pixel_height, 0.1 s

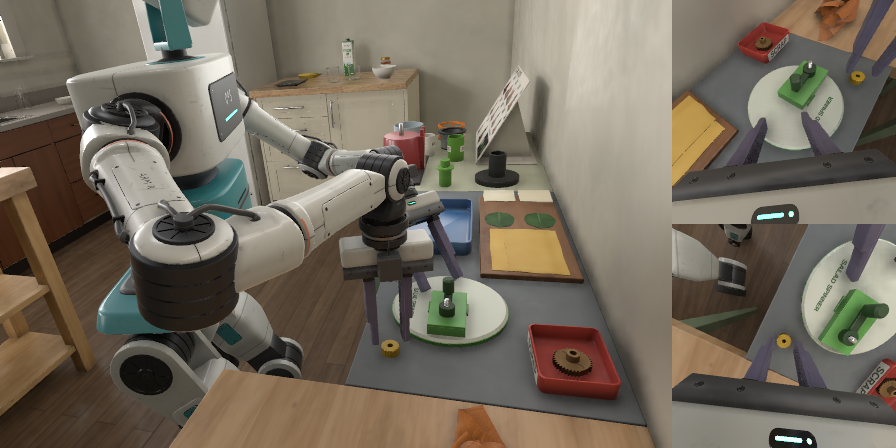R 39 457 569, -1 100 0, 100 1 6, 37. L 151 466 727, 30 74 -61, -90 0 -44, 64. Base. Camera 497, -4 42 91, 99 10 0

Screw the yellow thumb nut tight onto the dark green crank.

R389331040500500500500 L439279026501500500500
